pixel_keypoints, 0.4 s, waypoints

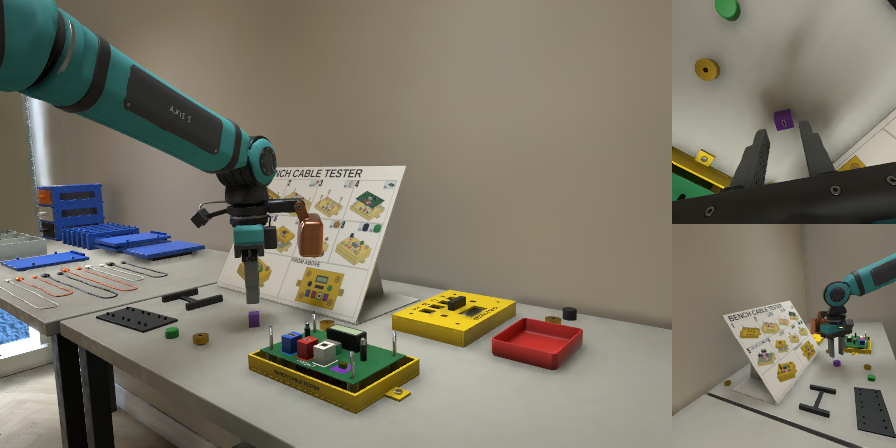R -142 119 849, 3 99 13, -13 -12 98, 34. Camera 281, -3 -99 -13

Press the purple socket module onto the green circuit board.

R413505501416615502417602502
